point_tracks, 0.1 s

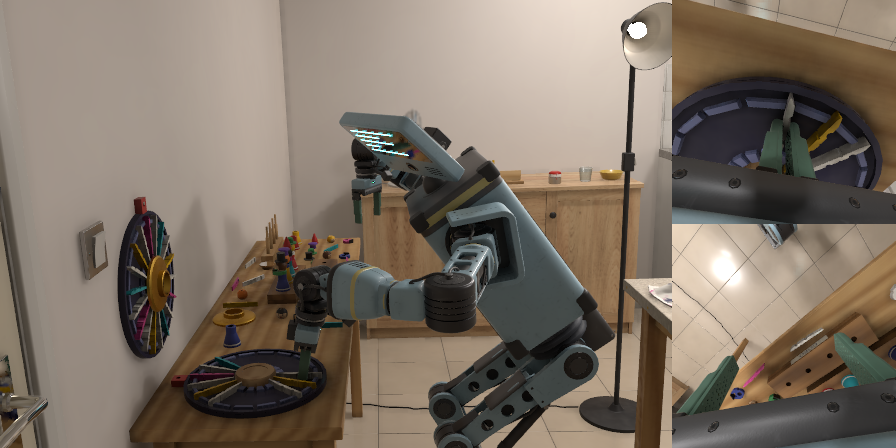R 101 -27 2153, 5 97 23, -52 22 -82, 110. L -71 326 1511, -13 96 24, -8 23 -97, 6. Base. Camera 678, -5 -97 -23
0: (365.5, 176.5, 2.126)
1: (377.0, 210.2, 2.207)
2: (356.8, 218.9, 2.100)
10: (309.0, 320.7, 1.483)
11: (301.8, 374.1, 1.499)
12: (303.2, 368.9, 1.524)
base: (0.000, 0.000, 0.000)

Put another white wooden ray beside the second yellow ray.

0: (365.5, 176.5, 2.126)
1: (376.9, 210.2, 2.207)
2: (356.8, 218.9, 2.100)
10: (309.2, 320.7, 1.483)
11: (302.0, 373.5, 1.502)
12: (303.1, 369.5, 1.521)
